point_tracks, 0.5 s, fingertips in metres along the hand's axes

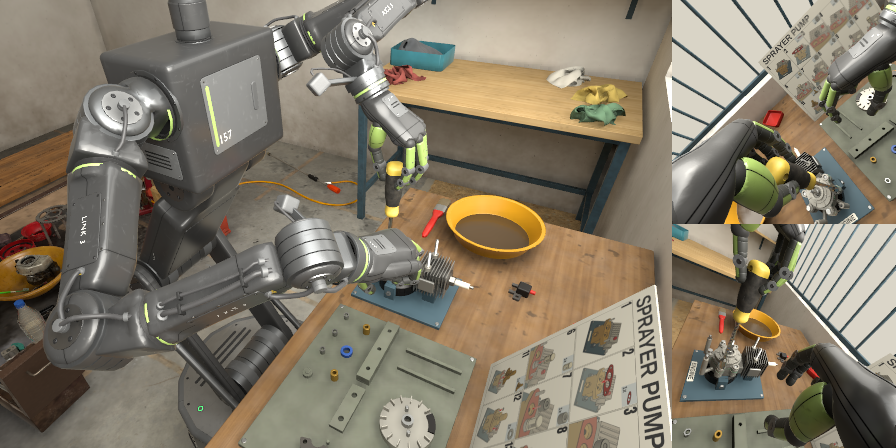R 78 81 663, 15 58 80, 82 -52 22, 46, tips 15 16 124, 23 77 125, 6 77 125, -10 40 66, -21 39 59. L 97 -78 726, 2 79 61, -81 -34 47, 21, tips 15 -28 123, 26 -63 125, 4 -66 126, -12 -58 122, -28 -61 109. Base. Camera 1476, -2 -80 -60
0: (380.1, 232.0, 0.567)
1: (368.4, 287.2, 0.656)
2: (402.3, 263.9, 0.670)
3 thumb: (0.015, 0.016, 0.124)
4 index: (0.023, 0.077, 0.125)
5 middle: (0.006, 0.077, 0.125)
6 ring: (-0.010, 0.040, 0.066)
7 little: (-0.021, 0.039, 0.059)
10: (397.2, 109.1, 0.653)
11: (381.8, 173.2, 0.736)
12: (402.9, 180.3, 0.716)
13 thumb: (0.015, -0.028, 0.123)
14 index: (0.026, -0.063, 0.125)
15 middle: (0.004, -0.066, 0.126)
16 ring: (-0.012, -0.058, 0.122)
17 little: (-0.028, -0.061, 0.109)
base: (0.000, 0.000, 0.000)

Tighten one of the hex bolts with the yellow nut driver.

0: (379.8, 232.0, 0.567)
1: (368.2, 287.2, 0.656)
2: (402.1, 263.9, 0.670)
10: (396.3, 109.4, 0.654)
11: (390.8, 173.2, 0.737)
12: (392.8, 181.1, 0.717)
13 thumb: (0.021, -0.066, 0.106)
14 index: (0.020, -0.041, 0.116)
15 middle: (0.005, -0.051, 0.119)
17 little: (-0.027, -0.061, 0.109)
